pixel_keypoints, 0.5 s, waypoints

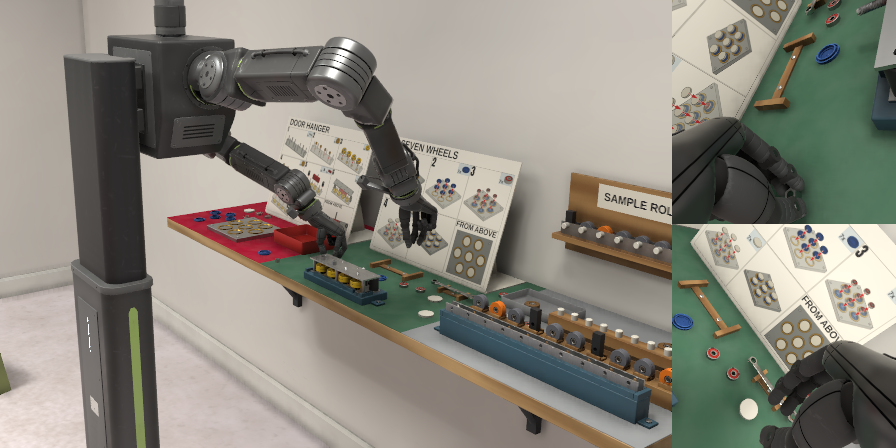R 160 35 1719, 0 96 26, 60 -21 77, 16, tips 12 25 104, 20 54 105, 5 54 106, -8 33 55, -18 33 50. L -13 83 2059, -1 96 27, -100 -2 6, 6, tips 12 -28 105, 20 -44 106, 6 -49 105, -8 -34 55, -18 -33 50. Base. Camera 640, 1 -96 -27

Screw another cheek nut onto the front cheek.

R577440500569526499581519501t500500500i500500500m500500500r500500500l500500500 L493471498484540499503540498t501511500i500484500m500489500r500500500l500500499 B500500500
